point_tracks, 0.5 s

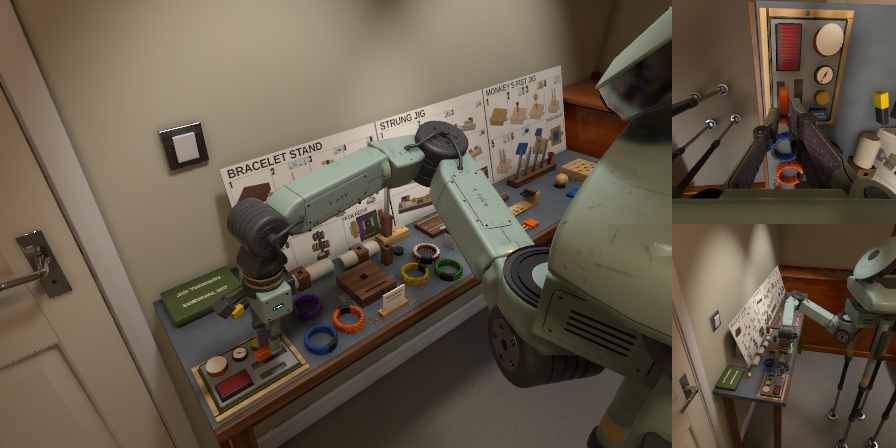R -114 207 736, -1 82 57, -57 -47 67, 11. Base. Camera 1474, -5 -84 -54
0: (264.7, 290.2, 0.668)
1: (274.9, 345.6, 0.725)
2: (266.6, 334.0, 0.746)
base: (0.000, 0.000, 0.000)

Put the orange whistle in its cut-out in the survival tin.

0: (263.1, 305.9, 0.689)
1: (276.4, 359.1, 0.744)
2: (269.5, 349.6, 0.763)
